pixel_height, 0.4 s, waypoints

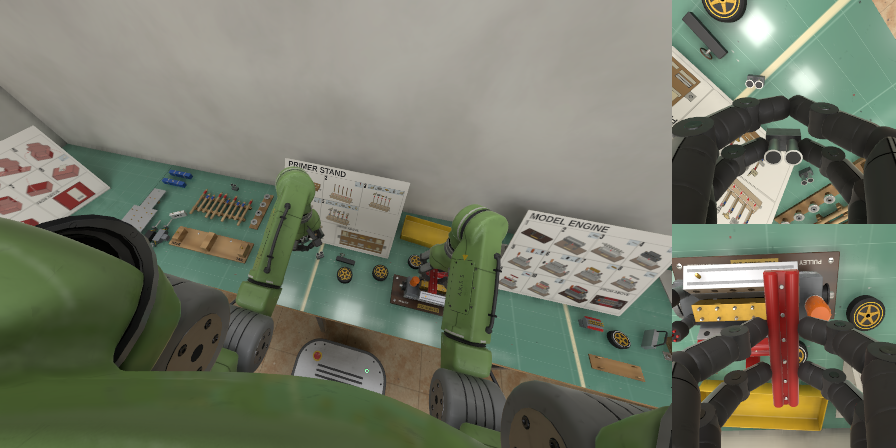R 277 660 239, 0 100 0, -97 0 26, 19, tips 18 -17 146, 18 17 146, -18 17 146, -18 -17 146. L -90 659 337, 0 100 -1, -85 -1 -53, 0, tips 18 9 142, 18 -3 140, -18 -17 145, -18 17 146. Base. Camera 851, 0 85 52, 100 0 0

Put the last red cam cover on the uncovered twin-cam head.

R434272192500500500486t500503499i500495499m500495499r500505499 L306241192500500500516t500508503i500490504m500504499r500496499 B504394500
